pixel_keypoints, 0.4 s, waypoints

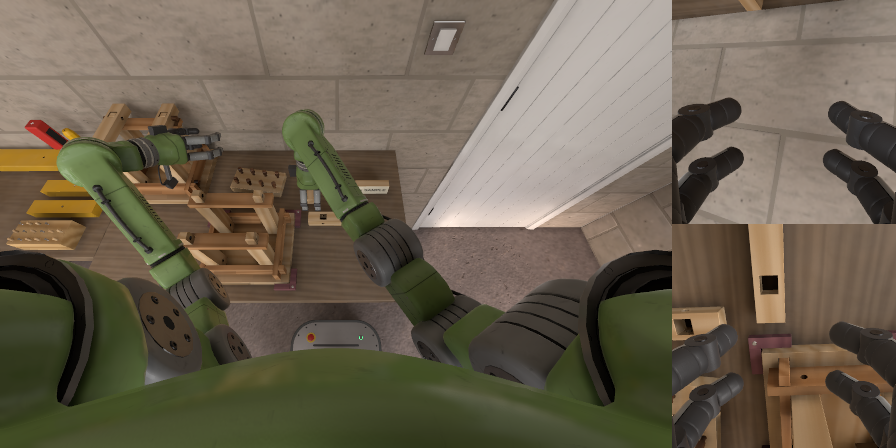R -71 -84 746, -1 46 89, 0 89 -46, 58, tips 19 -37 147, 18 37 147, -18 37 147, -18 -37 147. L -340 -218 642, 38 -43 82, -92 -26 29, 55, tips 18 36 146, 18 -35 147, -18 -36 146, -18 36 146. Base. Head 0 63. Camera 823, 0 -45 -89

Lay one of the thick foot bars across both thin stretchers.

R505452680504467652504496660t500500500i500500500m500500500r500500500 L327387500359371502382379498i500500500m500500500r500500500 B500500500
